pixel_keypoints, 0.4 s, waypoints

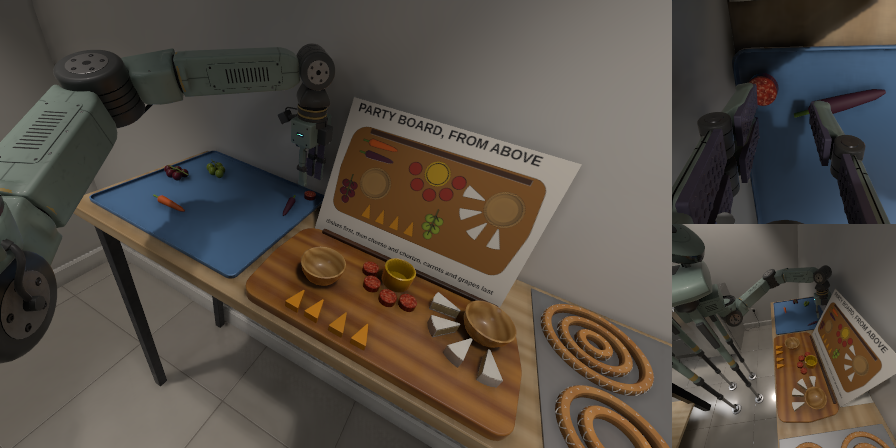R -67 -122 743, -11 74 67, -51 54 -67, 38. Base. Camera 435, 16 -80 -58

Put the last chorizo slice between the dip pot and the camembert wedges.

R479371556482427551470442553 B500500500
